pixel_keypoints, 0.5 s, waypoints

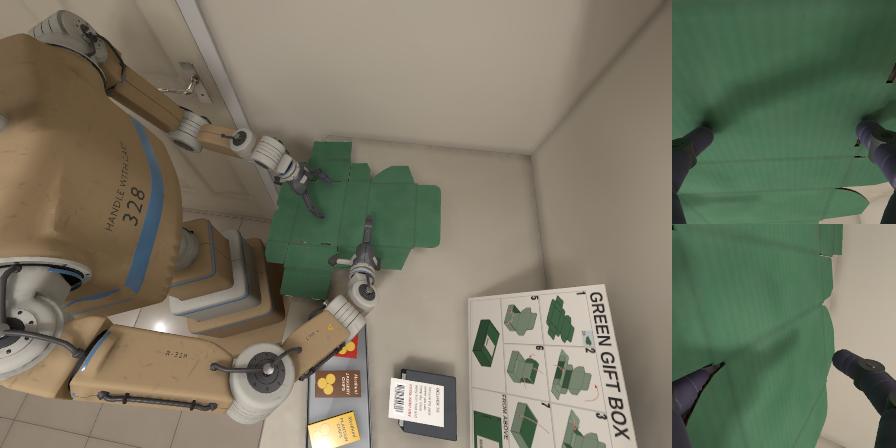R 87 23 836, 16 -60 78, 4 -79 -62, 72, tips 0 -45 146, 0 44 147. L -36 -82 924, 56 40 73, 14 -91 39, 106, tips 0 62 146, 0 -61 146. Base. Camera 1670, -4 -41 -91

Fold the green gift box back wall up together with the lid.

R527556500529527497532493503t500501501i500500500 L463433516490437513485487517t500500499i500501500 B500500500
